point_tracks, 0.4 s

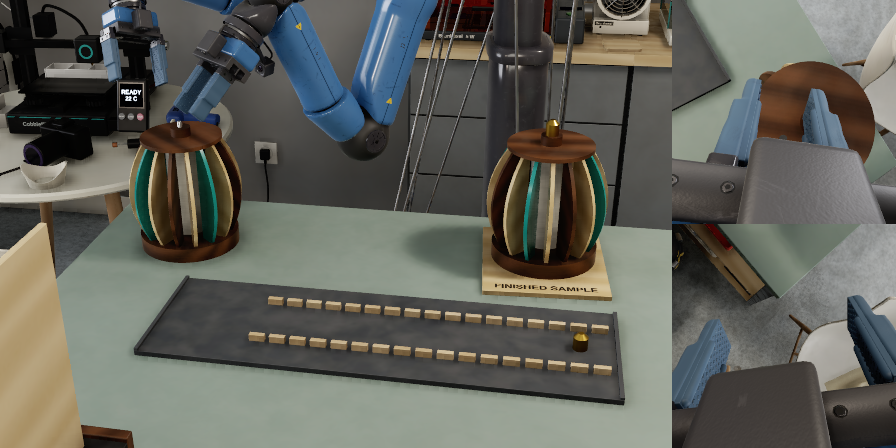R -366 -273 1786, 16 98 -10, -67 3 -75, 94. L -225 -183 1507, -55 83 -10, -63 -34 70, 36. Base. Camera 1593, -2 -90 -43
0: (128.4, 13.1, 1.798)
1: (162.0, 77.8, 1.829)
2: (111.6, 72.9, 1.744)
10: (233.7, 43.5, 1.519)
11: (181.6, 101.6, 1.527)
12: (200.4, 110.5, 1.488)
base: (0.000, 0.000, 0.000)

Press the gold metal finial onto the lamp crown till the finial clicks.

0: (128.5, 13.0, 1.798)
1: (162.2, 77.7, 1.829)
2: (111.8, 72.8, 1.744)
10: (256.2, 53.6, 1.484)
11: (210.1, 118.5, 1.472)
12: (238.8, 125.3, 1.444)
